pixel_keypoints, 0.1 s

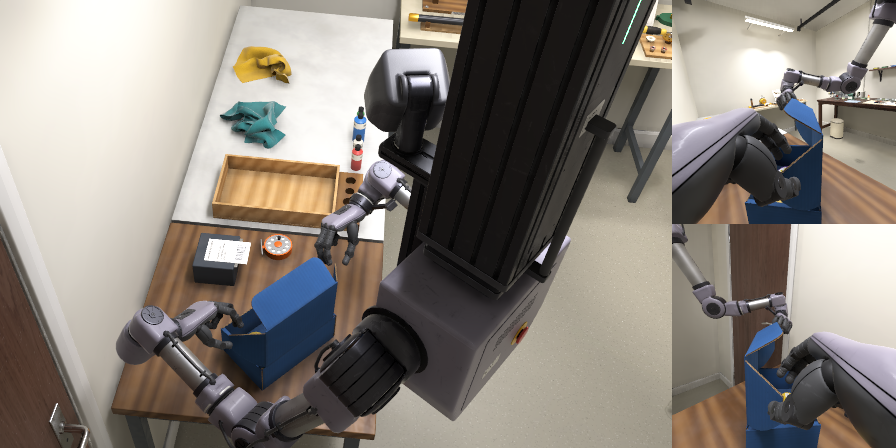R 2 86 1743, -12 99 10, -85 -5 -52, 34, tips 15 22 124, 23 71 125, 5 71 125, -11 40 66, -27 38 59. L -229 240 1582, 62 49 62, -36 87 -34, 34, tips 15 -22 124, 23 -70 126, 5 -70 125, -11 -40 66, -27 -38 59. Base. Camera 1562, 6 -68 -73

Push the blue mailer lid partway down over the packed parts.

R507474500509548499492547501t500501500i500500500m500500500r500500500l500501500 L354626497390675497399645496t499498500i500500500m500499500r500500499l500500500 B500500500
